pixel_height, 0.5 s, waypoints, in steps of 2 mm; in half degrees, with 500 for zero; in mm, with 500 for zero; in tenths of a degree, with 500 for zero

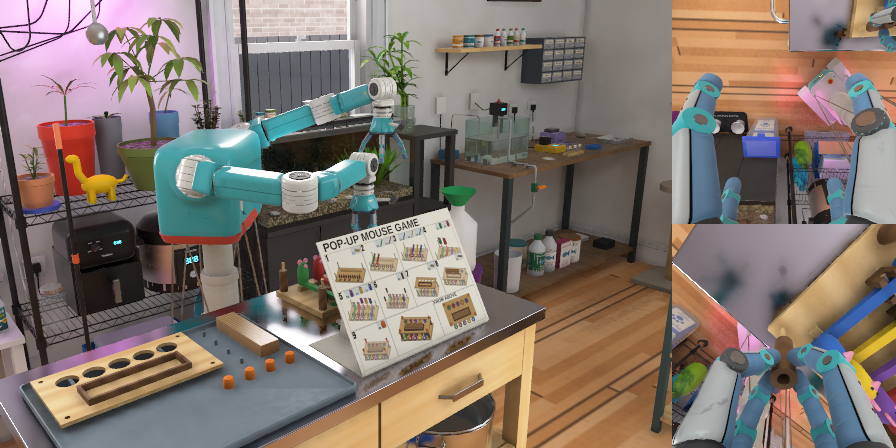R 75 595 1836, 1 100 -1, -75 0 -66, 15, tips 0 -14 123, 13 0 123, 0 15 123, -15 0 122. L 142 399 2045, 0 100 0, -10 0 -99, 126, tips 0 73 123, 73 0 123, 0 -73 123, -73 0 123. Base. Camera 1625, -1 29 96, 100 2 0

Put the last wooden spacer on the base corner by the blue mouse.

R363246494500500500485t499514492i480500488m497480488r515501492 L381155613
